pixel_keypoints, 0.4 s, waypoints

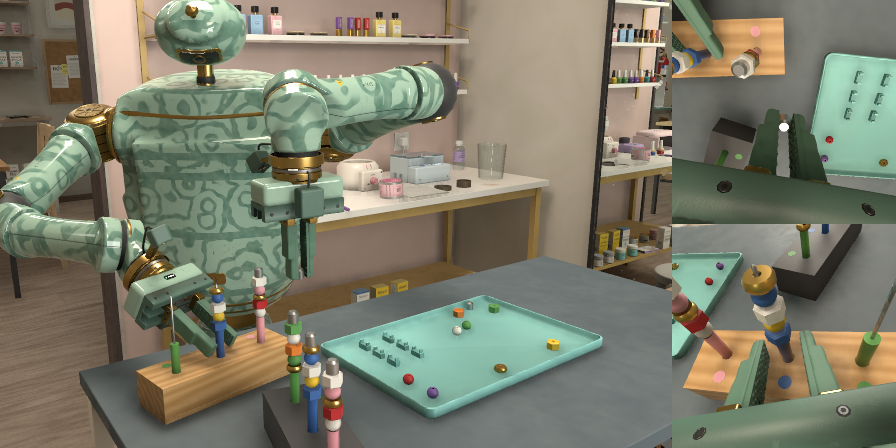R -155 152 844, 74 58 -34, -53 20 -83, 30. L -48 58 849, 1 97 25, 88 -13 46, 11. Base. Camera 410, -1 -97 -23

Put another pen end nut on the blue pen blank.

R323589500 L397397465408534465396539465 B500500500
